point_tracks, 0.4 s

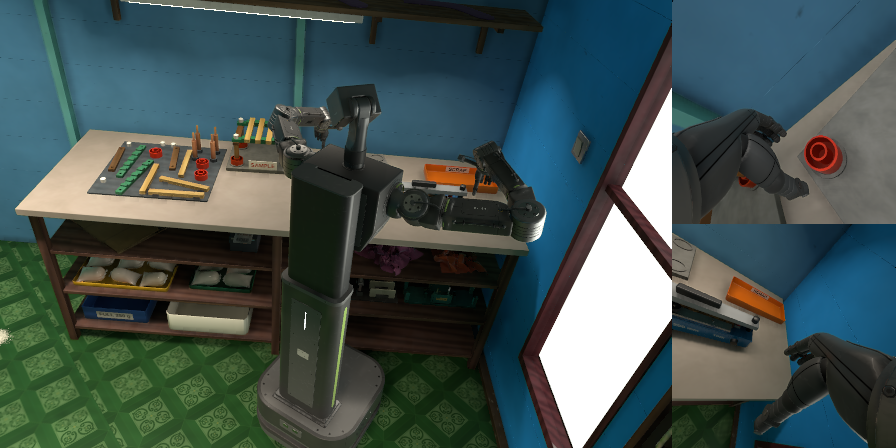R 502 -130 1775, -8 80 59, 52 -47 71, 81, tips 13 -10 103, 18 89 104, 3 90 105, -11 90 102, -24 88 86. L -58 -370 2314, -9 79 61, 0 61 -79, 65, tips 12 0 104, 18 -78 106, 4 -78 106, -11 -78 103, -24 -79 90. Base. Camera 1184, 8 -80 -59
0: (486.7, 156.0, 1.703)
1: (473.2, 192.1, 1.739)
2: (482.2, 180.1, 1.810)
3: (0.013, -0.010, 0.103)
4: (0.018, 0.089, 0.104)
5: (0.003, 0.090, 0.105)
6: (-0.011, 0.090, 0.102)
7: (-0.024, 0.088, 0.086)
10: (324.3, 118.4, 2.241)
11: (322.1, 146.8, 2.280)
12: (322.4, 137.9, 2.347)
13: (0.012, 0.000, 0.104)
14: (0.018, -0.078, 0.106)
15: (0.004, -0.078, 0.106)
16: (-0.011, -0.078, 0.103)
17: (-0.024, -0.079, 0.090)
base: (0.000, 0.000, 0.000)

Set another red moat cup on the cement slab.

0: (486.6, 155.8, 1.703)
1: (473.0, 192.0, 1.738)
2: (482.1, 180.0, 1.810)
10: (305.8, 102.2, 2.172)
11: (304.8, 131.8, 2.213)
12: (303.4, 122.7, 2.278)
16: (-0.011, -0.079, 0.102)
17: (-0.023, -0.079, 0.090)
